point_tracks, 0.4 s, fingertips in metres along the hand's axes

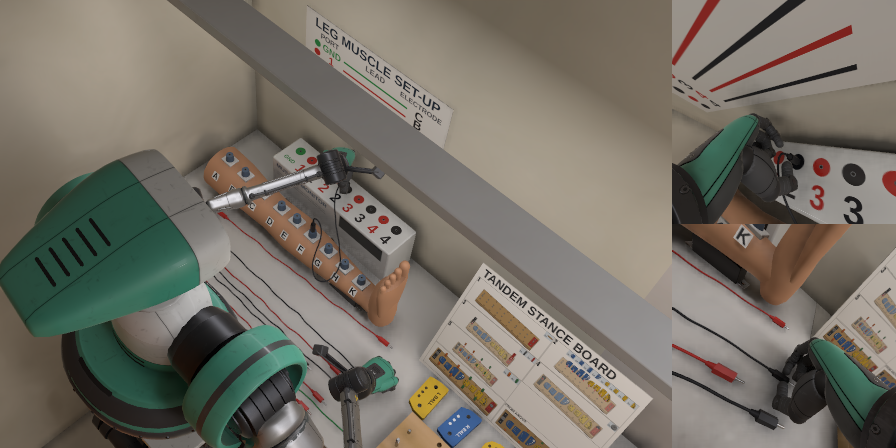R 78 367 1715, -6 58 81, 72 -54 44, 3, tips 18 33 106, 19 59 108, 7 44 74, -10 40 66, -21 39 60. L 24 -106 1850, 2 53 85, -14 84 -52, 13, tips 18 -27 107, 17 -67 108, 7 -43 74, -10 -40 65, -22 -39 57. Base. Camera 2420, 6 -58 -81
0: (374.5, 361.5, 1.618)
1: (365.6, 387.4, 1.710)
2: (372.7, 380.9, 1.720)
3 thumb: (0.018, 0.033, 0.106)
4 index: (0.019, 0.059, 0.108)
5 middle: (0.007, 0.044, 0.074)
6 ring: (-0.010, 0.040, 0.066)
7 little: (-0.021, 0.039, 0.060)
10: (344.4, 149.9, 1.748)
11: (344.0, 185.1, 1.841)
12: (345.8, 174.3, 1.858)
13 thumb: (0.018, -0.027, 0.107)
14 index: (0.017, -0.067, 0.108)
15 middle: (0.007, -0.043, 0.074)
16 ring: (-0.010, -0.040, 0.065)
17 little: (-0.022, -0.039, 0.057)
base: (0.000, 0.000, 0.000)

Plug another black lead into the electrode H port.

0: (374.4, 361.5, 1.617)
1: (366.1, 386.9, 1.710)
2: (372.3, 381.2, 1.719)
3 thumb: (0.017, 0.035, 0.106)
4 index: (0.019, 0.054, 0.108)
5 middle: (0.007, 0.044, 0.073)
7 little: (-0.021, 0.039, 0.059)
10: (335.6, 140.6, 1.702)
11: (340.1, 178.6, 1.791)
12: (344.3, 168.5, 1.807)
13 thumb: (0.018, -0.028, 0.106)
14 index: (0.017, -0.066, 0.108)
15 middle: (0.007, -0.044, 0.073)
16 ring: (-0.010, -0.040, 0.066)
17 little: (-0.021, -0.039, 0.059)
